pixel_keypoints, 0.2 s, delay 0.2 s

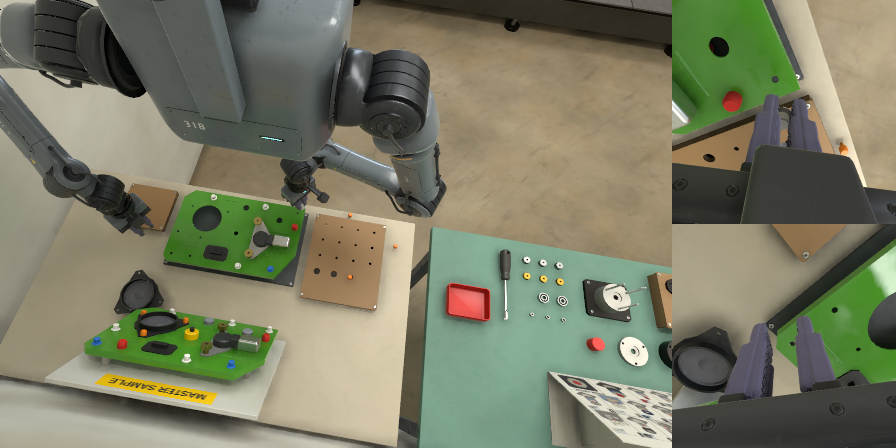R -555 9 1052, -5 40 91, 64 -69 34, 24. L -114 -66 1147, -5 40 92, 69 -65 32, 12. Base. Camera 1135, 5 -40 -92

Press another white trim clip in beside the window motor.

R288476500302511500314496500 L457444517461468514457474516 B500500500
